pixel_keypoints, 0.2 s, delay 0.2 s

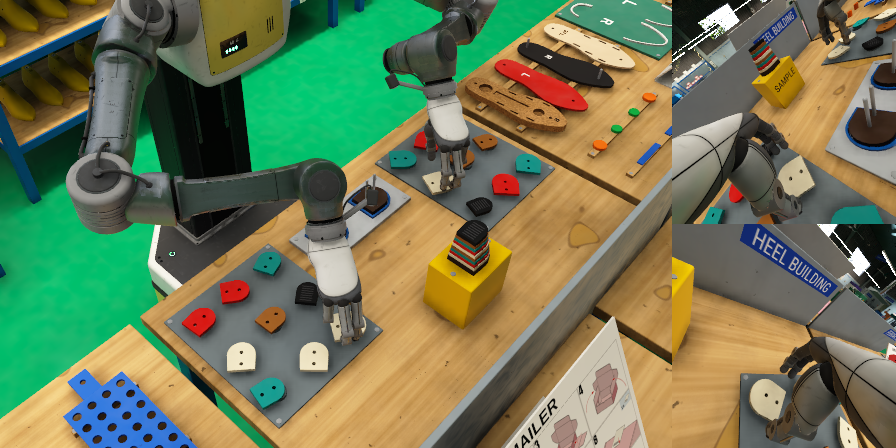R 13 150 1195, 0 68 74, 22 72 -66, 71, tips 12 7 134, 25 94 135, 7 95 136, -11 44 72. L 207 -111 1433, 0 68 73, -34 -69 64, 71, tips 11 -7 134, 26 -94 136, 6 -95 135, -11 -44 71. Base. Camera 1837, 0 -67 -74

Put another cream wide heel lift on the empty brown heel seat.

R508565500501598501513667499t500499500i500499500m500500500r500500499 L607360512593410508609448514t500490500i500505500m500506500r500500498 B500500500
